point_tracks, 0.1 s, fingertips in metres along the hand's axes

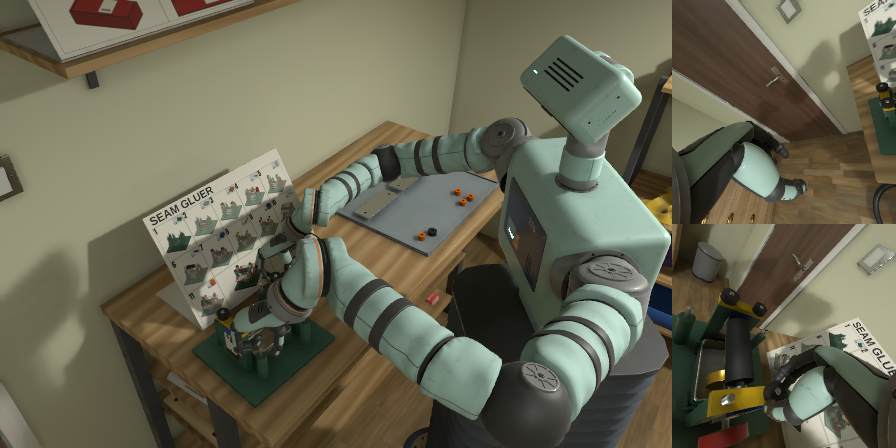R -138 115 1220, 0 79 61, -100 2 -3, 23, tips 13 20 104, 20 56 105, 5 55 105. L -116 191 811, 0 79 61, 100 -3 3, 21, tips 13 -16 104, 13 -62 105, 5 -37 62. Base. Camera 992, 0 -79 -61
0: (270.1, 232.4, 1.147)
1: (283.6, 273.7, 1.220)
2: (264.7, 274.2, 1.219)
3 thumb: (0.013, 0.020, 0.104)
4 index: (0.020, 0.056, 0.105)
5 middle: (0.005, 0.055, 0.105)
10: (250.0, 292.9, 0.738)
11: (271.2, 349.4, 0.812)
12: (244.0, 350.3, 0.810)
13 thumb: (0.013, -0.016, 0.104)
14 index: (0.013, -0.062, 0.105)
15 middle: (0.005, -0.037, 0.062)
base: (0.000, 0.000, 0.000)

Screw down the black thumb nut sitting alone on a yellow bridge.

0: (270.4, 232.4, 1.146)
1: (279.8, 273.8, 1.220)
2: (269.1, 274.1, 1.219)
3 thumb: (0.015, 0.043, 0.097)
4 index: (0.019, 0.047, 0.102)
5 middle: (0.005, 0.046, 0.101)
10: (250.0, 293.1, 0.738)
11: (271.2, 349.5, 0.812)
12: (244.0, 350.5, 0.810)
